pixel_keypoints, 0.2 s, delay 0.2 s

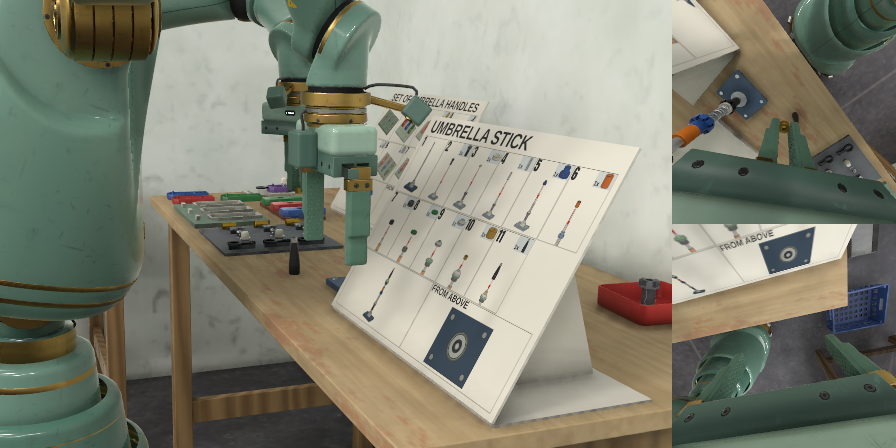R -3 16 900, -2 98 19, 36 19 -91, 110. L -54 -62 1323, -1 98 19, -83 -11 54, 14. Base. Camera 353, 1 -98 -19

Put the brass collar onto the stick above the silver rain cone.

R498348500 L487220473479343473495345474 B500500500
